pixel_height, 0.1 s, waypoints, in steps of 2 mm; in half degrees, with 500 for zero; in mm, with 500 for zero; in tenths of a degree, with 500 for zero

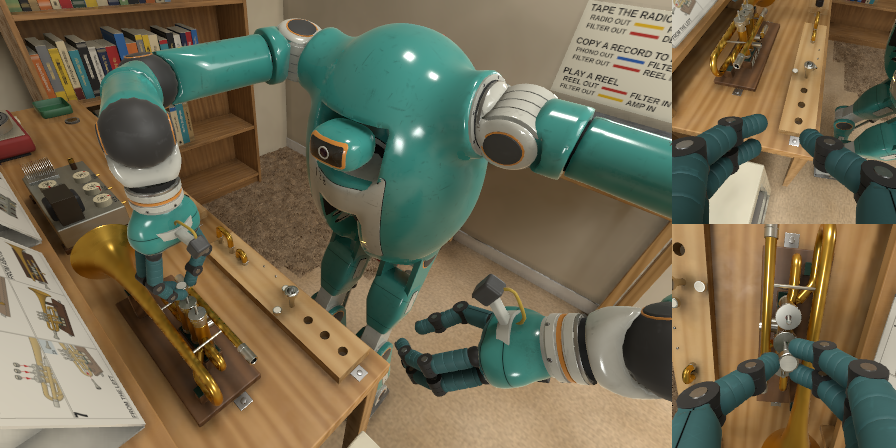R -201 412 354, -1 100 0, -58 0 -81, 6, tips 0 -11 145, 12 12 147, -12 11 146. L 123 380 250, -63 64 44, 56 -1 83, 28, tips 0 21 146, 12 -21 147, -12 -26 147. Base. Camera 1397, 4 63 77, 100 -6 0

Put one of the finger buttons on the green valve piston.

R183284489500500500494t500509496i500492497m500492497 L418339508500500500499t500500500i500500500m500499501 B500500500
